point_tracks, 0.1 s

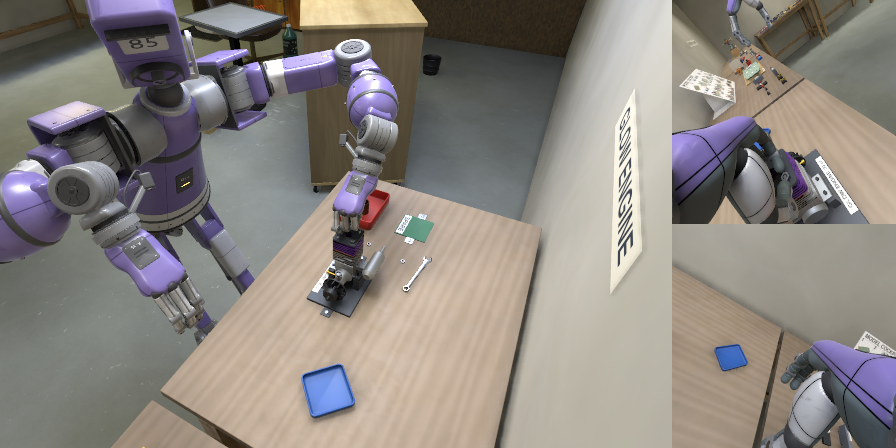R -256 127 654, 0 73 68, 78 42 -46, 69, tips 15 5 125, 21 89 125, 4 89 126, -12 89 122. L 25 9 931, 2 73 68, 50 -60 63, 5, tips 18 -33 106, 19 -61 108, 7 -44 67, -10 -42 59. Base. Camera 796, -1 -74 -68
0: (154.0, 250.7, 0.572)
1: (160.7, 288.3, 0.674)
2: (194.0, 316.2, 0.634)
3: (0.015, 0.005, 0.125)
4: (0.021, 0.089, 0.125)
5: (0.004, 0.089, 0.126)
6: (-0.012, 0.089, 0.122)
10: (346.2, 185.6, 0.849)
11: (348.6, 223.7, 0.939)
12: (343.5, 230.2, 0.924)
13: (0.018, -0.033, 0.106)
14: (0.019, -0.061, 0.108)
15: (0.007, -0.044, 0.067)
16: (-0.010, -0.042, 0.059)
base: (0.000, 0.000, 0.000)

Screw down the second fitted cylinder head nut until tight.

0: (154.0, 250.8, 0.572)
1: (160.6, 288.4, 0.674)
2: (194.0, 316.4, 0.633)
6: (-0.012, 0.088, 0.122)
10: (346.5, 184.7, 0.850)
11: (346.7, 222.7, 0.940)
12: (345.4, 230.0, 0.922)
13: (0.018, -0.032, 0.106)
14: (0.018, -0.061, 0.108)
15: (0.007, -0.044, 0.073)
16: (-0.010, -0.041, 0.064)
